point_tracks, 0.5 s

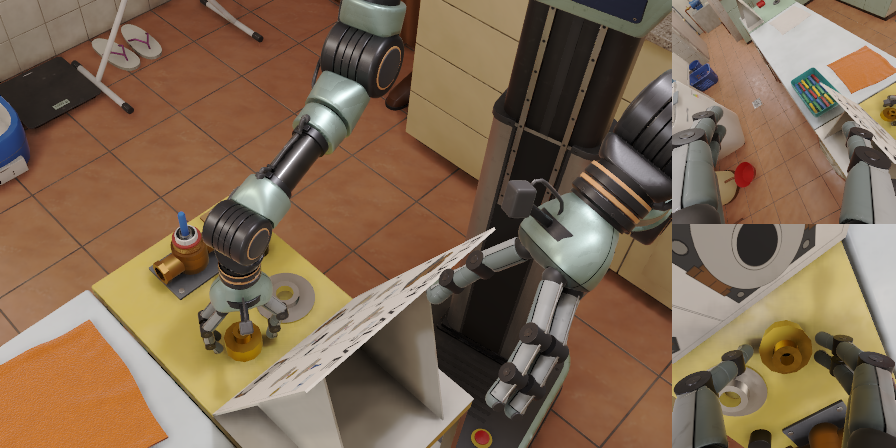R -142 172 1166, -5 69 72, -97 14 -20, 68, tips 0 -43 146, 12 42 147, -12 42 146. L 117 98 641, -64 74 23, -25 -48 84, 126, tips 0 75 145, 12 -74 147, -12 -74 147. Base. Camera 1036, 1 -64 -77
0: (240.0, 285.6, 1.079)
1: (271.1, 329.5, 1.174)
2: (214.8, 338.9, 1.157)
3: (0.000, -0.043, 0.146)
4: (0.012, 0.042, 0.147)
5: (-0.012, 0.042, 0.146)
10: (571.8, 234.7, 0.613)
11: (440.5, 290.1, 0.702)
12: (510.3, 395.5, 0.579)
13: (0.000, 0.075, 0.145)
14: (0.012, -0.074, 0.147)
15: (-0.012, -0.074, 0.147)
base: (0.000, 0.000, 0.000)

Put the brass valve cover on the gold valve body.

0: (236.4, 292.8, 1.079)
1: (271.3, 331.3, 1.178)
2: (215.1, 342.5, 1.164)
10: (571.9, 234.7, 0.613)
11: (440.6, 290.2, 0.702)
12: (510.4, 395.6, 0.579)
